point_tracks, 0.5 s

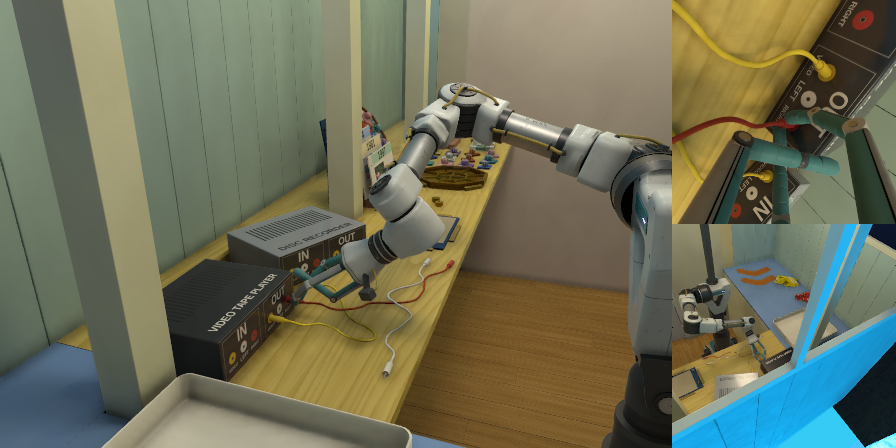R -73 152 1049, -73 51 45, -61 -79 -10, 34, tips 0 52 156, 8 3 200, -11 0 200. Camera 553, -3 -93 -36
0: (343.0, 271.3, 0.994)
1: (306.7, 310.0, 1.052)
2: (289.8, 288.8, 1.046)
3: (0.000, 0.052, 0.156)
4: (0.008, 0.003, 0.200)
5: (-0.011, 0.000, 0.200)

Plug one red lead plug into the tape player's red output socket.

0: (345.5, 272.4, 0.991)
1: (309.0, 311.3, 1.049)
2: (291.8, 289.6, 1.043)
3: (0.000, 0.052, 0.157)
4: (0.017, 0.009, 0.200)
5: (-0.020, 0.006, 0.200)
